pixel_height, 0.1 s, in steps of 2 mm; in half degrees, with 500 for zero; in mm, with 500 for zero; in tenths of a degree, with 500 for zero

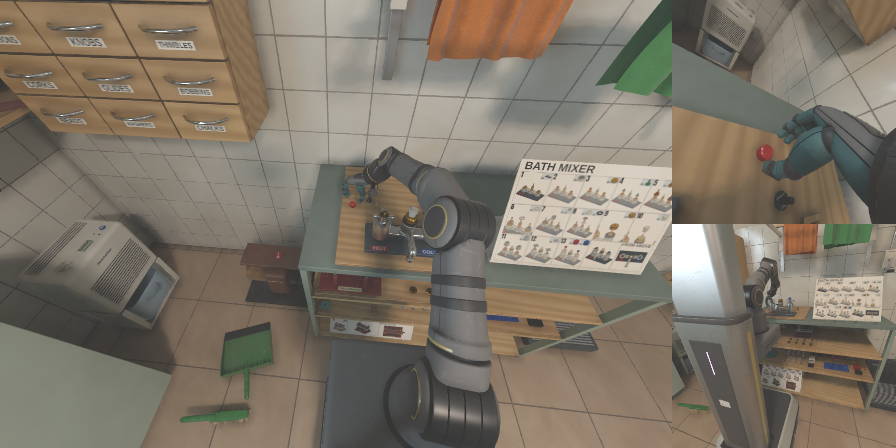R 61 592 603, 0 100 0, -80 0 61, 38, tips 12 14 105, 18 64 105, 3 65 105. Base. Camera 1405, 0 77 63, 100 0 0

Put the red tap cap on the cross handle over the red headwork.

R352199401t500499500i500501500m500500500 B500500500
